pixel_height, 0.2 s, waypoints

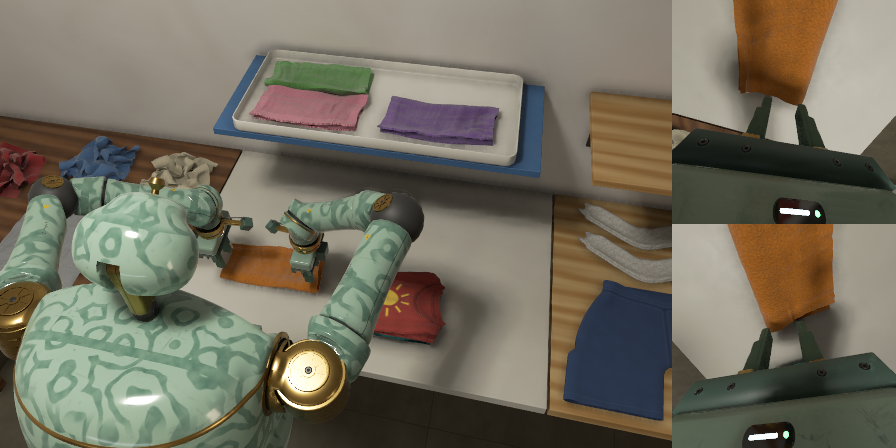R -105 1149 885, 2 99 13, 24 -13 96, 35. L -321 1150 935, 4 99 13, -24 13 -96, 34. Base. Camera 1217, -3 74 67, 100 4 0

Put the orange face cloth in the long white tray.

R309275067499500499502 L221261065499500501502 B500500500
